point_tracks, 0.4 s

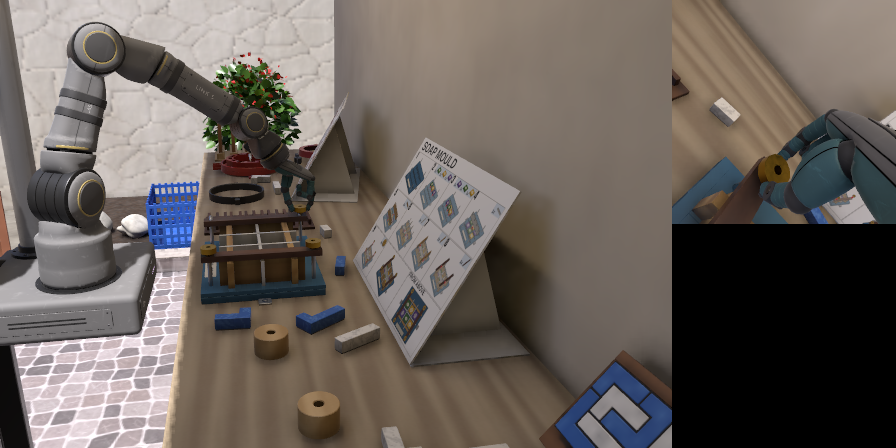R -81 -38 1334, -1 95 32, 97 -7 24, 12, tips 12 23 104, 13 58 105, 5 38 53. Base. Camera 490, 0 -95 -32
0: (297.7, 152.0, 1.296)
1: (291.2, 206.1, 1.330)
2: (305.6, 205.1, 1.338)
3: (0.012, 0.023, 0.104)
4: (0.013, 0.058, 0.105)
5: (0.005, 0.038, 0.053)
base: (0.000, 0.000, 0.000)

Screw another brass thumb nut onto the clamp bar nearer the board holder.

0: (297.1, 151.6, 1.297)
1: (294.2, 205.2, 1.336)
2: (303.2, 205.4, 1.334)
3: (0.014, 0.037, 0.100)
4: (0.015, 0.043, 0.101)
